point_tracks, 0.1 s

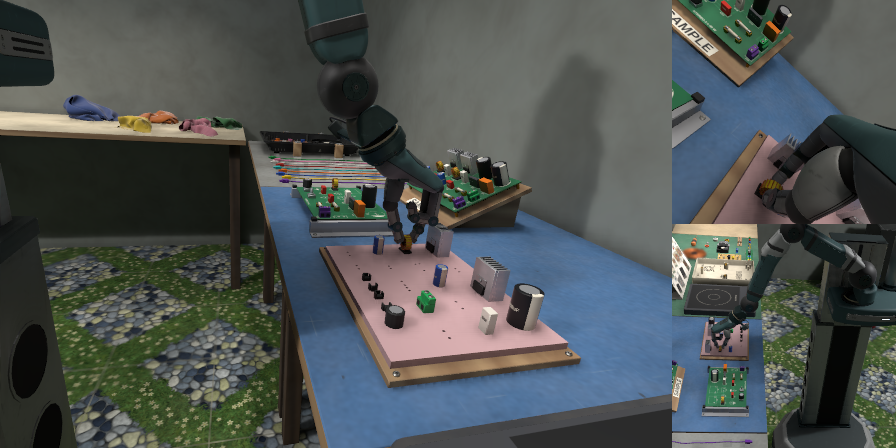R 110 16 587, -6 94 35, 98 -2 22, 0, tips 15 34 124, 16 56 125, 6 43 70. Base. Camera 1044, 8 -94 -33
0: (417.5, 155.1, 0.546)
1: (400.6, 233.6, 0.585)
2: (413.0, 233.3, 0.590)
3: (0.015, 0.034, 0.124)
4: (0.016, 0.056, 0.125)
5: (0.006, 0.043, 0.070)
base: (0.000, 0.000, 0.000)

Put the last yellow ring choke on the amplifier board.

0: (418.9, 146.7, 0.542)
1: (401.8, 226.3, 0.581)
2: (414.1, 226.1, 0.586)
3: (0.016, 0.042, 0.122)
4: (0.018, 0.048, 0.122)
5: (0.006, 0.043, 0.067)
